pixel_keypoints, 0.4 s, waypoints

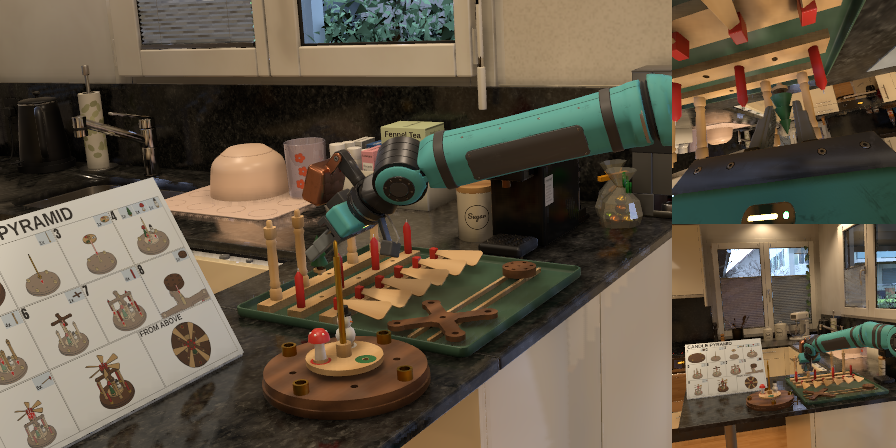R -27 43 1679, -57 56 60, -58 25 -78, 25. Camera 1469, -8 -97 -25

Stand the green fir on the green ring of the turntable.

R529474490493530489479540491
